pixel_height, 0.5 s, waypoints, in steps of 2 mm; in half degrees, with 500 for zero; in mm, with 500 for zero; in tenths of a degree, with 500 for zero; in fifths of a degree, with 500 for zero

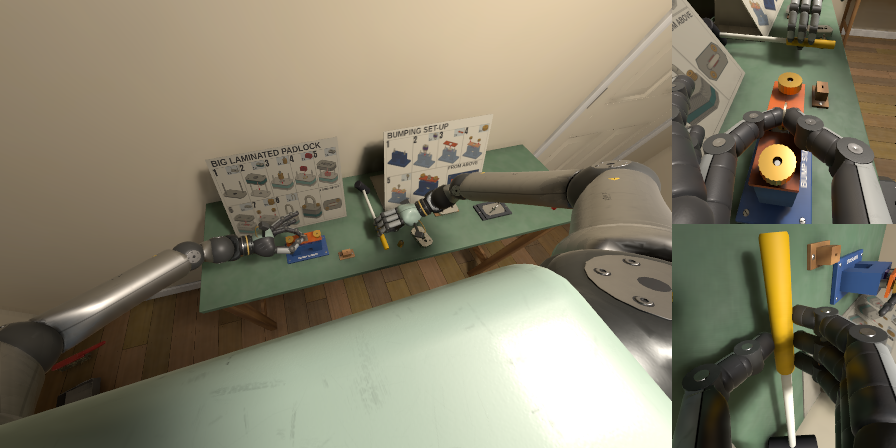R 163 705 406, -78 60 -16, -59 -80 -15, 12, tips 0 -16 144, 23 14 146, 0 14 146, -23 14 147. L -118 644 342, 89 31 33, 34 4 -94, 0, tips 0 7 144, 23 -78 145, 0 -6 146, -23 -79 145. Base. Head -16 58. Camera 1600, 0 85 52, 100 0 0

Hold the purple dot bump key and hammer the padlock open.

R385224460477502539488t500520491i500488496m500489496r500488496 L299236478t500481489i500500500m500530481r500500500 B500500500 E501500
